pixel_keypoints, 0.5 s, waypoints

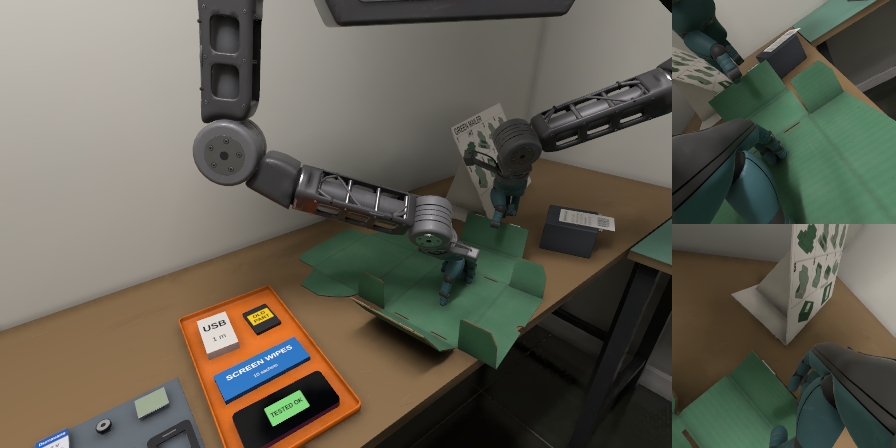R 369 5 864, -4 95 30, 47 -25 85, 27, tips 16 17 107, 16 75 108, 6 44 74, -10 40 66. L 255 136 795, 5 89 46, -67 37 -64, 85, tips 15 3 124, 23 -96 125, 6 -98 124, -10 -41 64. Base. Camera 513, -4 -89 -46

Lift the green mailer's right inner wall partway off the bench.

R650420391639509401643501398t500501500i500500499m500500501r500500500 L621527508604618506625587503t500499500i500499500m501501502r500500500
